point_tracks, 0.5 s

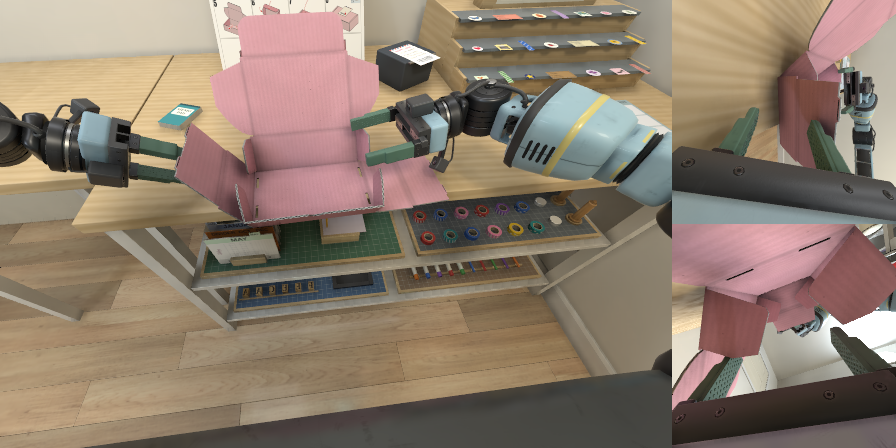R 49 -146 449, -97 25 3, 17 72 -68, 108. L -249 -94 431, 80 7 60, 58 -35 -73, 60. Base. Camera 1162, 0 -60 -80
0: (431.6, 120.7, 0.446)
1: (355.4, 121.7, 0.492)
2: (373.5, 159.2, 0.406)
10: (85.2, 148.9, 0.359)
11: (188.8, 153.3, 0.401)
12: (181.1, 178.0, 0.460)
base: (0.000, 0.000, 0.000)

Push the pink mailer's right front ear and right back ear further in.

0: (436.2, 128.7, 0.435)
1: (357.8, 129.8, 0.482)
2: (377.0, 169.1, 0.394)
10: (85.3, 148.8, 0.359)
11: (188.9, 153.2, 0.401)
12: (181.2, 178.0, 0.460)
